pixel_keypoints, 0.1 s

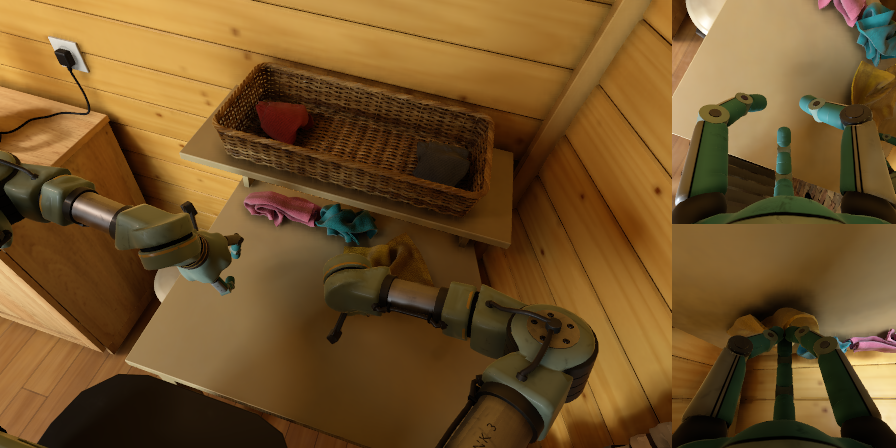R 49 154 843, 12 26 96, -56 -78 28, 1, tips 0 -9 148, 7 5 149, -6 4 149. L -222 83 788, 8 25 96, 64 -75 15, 43, tips 0 29 146, 26 -15 147, -26 -15 147. Base. Camera 874, 7 -61 -79

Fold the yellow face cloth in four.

R513605485523626483512603490t500521488i475485481m524485481 L365542509401545505381576508t500499500i498501500m501501500 B500500500
